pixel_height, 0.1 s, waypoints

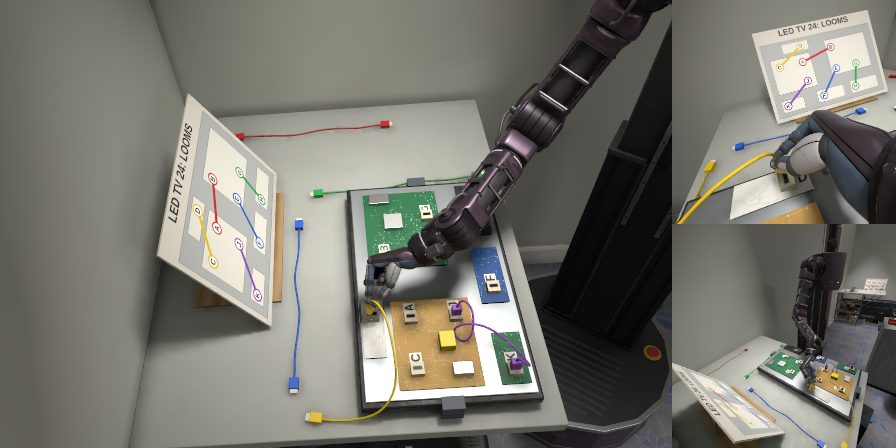R 9 931 569, -38 63 -67, -86 2 51, 0, tips 13 32 105, 14 44 106, 5 38 53, -8 36 47, -18 35 43. Base. Camera 1040, -5 78 63, 100 6 0

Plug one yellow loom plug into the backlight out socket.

R371298109500470501500t502521492i503480491m500500500r500500500l500500501 B500500500
